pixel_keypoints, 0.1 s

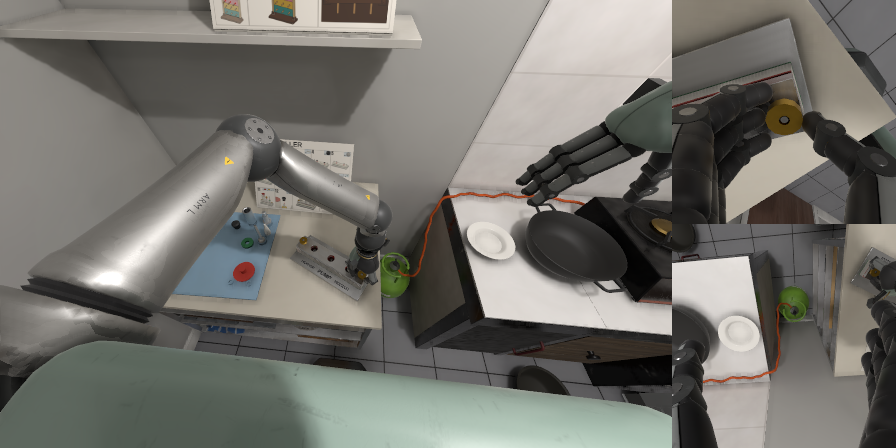R 376 -51 340, 0 60 80, -99 -8 6, 126, tips 0 -75 145, 23 74 147, 0 74 147, -23 74 147. L 86 166 745, 0 60 80, 58 65 -49, 28, tips 0 23 145, 23 -18 146, 0 -22 147, -23 -17 146. Base. Camera 1602, 0 -60 -80

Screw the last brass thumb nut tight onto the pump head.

R841330501t500500500i500500500m500500500r500500500 L529547502533578508517568496t500504500i500496500m500498500r500496500 B500500500
